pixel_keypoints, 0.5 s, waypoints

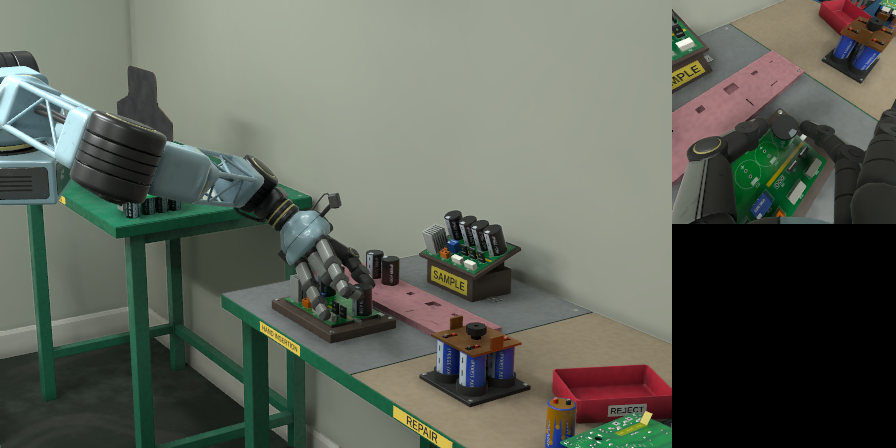R 42 113 2047, 73 68 -6, -30 25 -92, 42, tips 0 -34 175, 30 123 158, 0 32 178, -30 122 159. Base. Camera 748, 0 -96 -27

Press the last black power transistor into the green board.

R467478503519531508517541513t500508500i500501500m500492500r500502499
